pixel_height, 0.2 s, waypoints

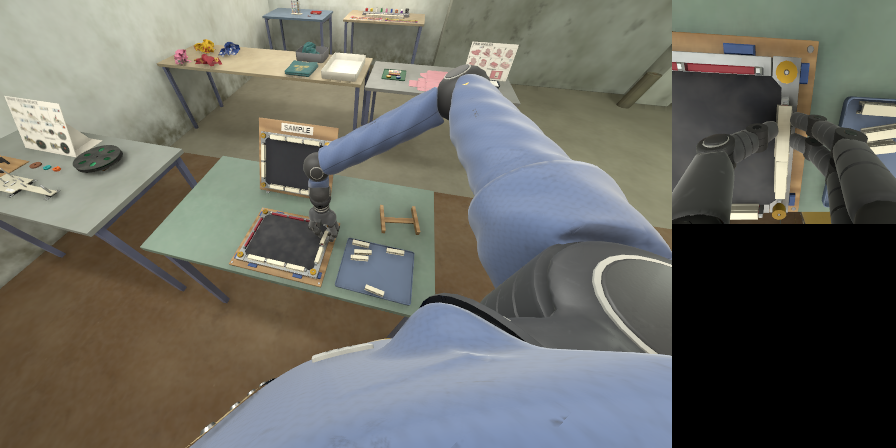R -51 818 557, 3 100 -2, 97 -3 -26, 12, tips 0 -18 176, 15 17 178, -15 16 177. Base. Camera 873, 0 80 60, 100 0 0

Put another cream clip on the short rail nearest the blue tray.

R324235052500500500499t500499500i500501500m500501501 B500500500
